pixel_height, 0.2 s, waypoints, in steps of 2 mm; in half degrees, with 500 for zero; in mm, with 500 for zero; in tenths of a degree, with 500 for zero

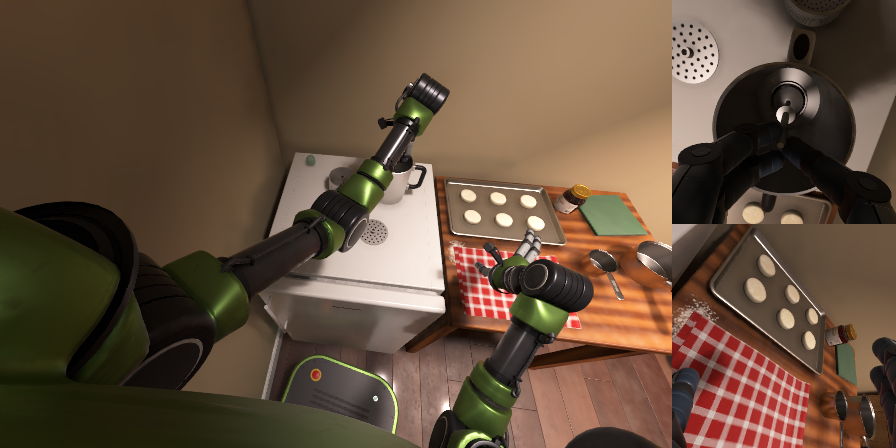R 438 610 316, 45 51 73, 60 -78 17, 126, tips 0 -75 146, 12 74 147, -12 74 147. L 191 559 619, -5 100 -6, 3 6 100, 0, tips 0 7 146, 12 -9 148, -12 -6 146. Base. Camera 1577, 0 83 55, 100 0 0

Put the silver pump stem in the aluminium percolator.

R504251484500500500500i500500500m500500500 L397158505t500496498i500506498m500500501 B500500500
